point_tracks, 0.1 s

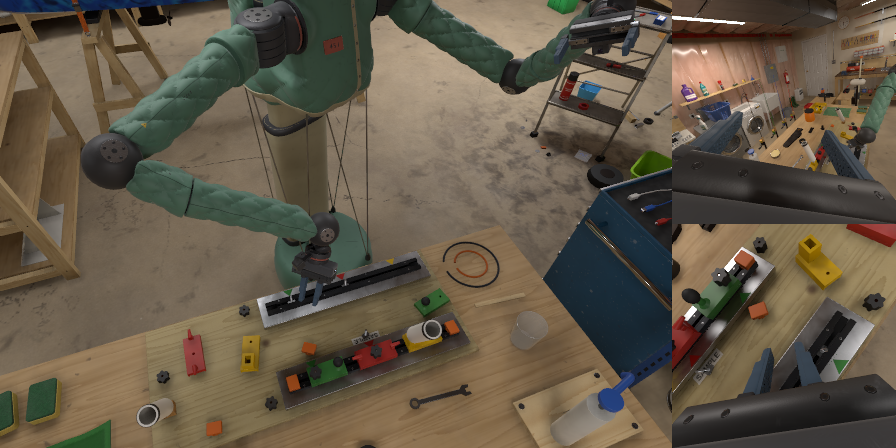R -74 205 1171, -19 92 34, -93 -28 25, 30. L 516 -347 865, -53 69 -48, -75 -11 66, 110. Base. Camera 1124, -1 -64 -76
0: (315.6, 258.6, 1.130)
1: (316.2, 300.6, 1.165)
2: (299.6, 294.7, 1.177)
10: (603.1, 24.3, 0.924)
11: (554.8, 56.6, 0.908)
12: (627.9, 46.9, 0.823)
base: (0.000, 0.000, 0.000)

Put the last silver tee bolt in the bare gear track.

0: (323.3, 262.0, 1.123)
1: (327.9, 303.9, 1.158)
2: (310.1, 300.4, 1.165)
10: (603.1, 24.3, 0.923)
11: (554.9, 56.7, 0.908)
12: (627.9, 47.1, 0.823)
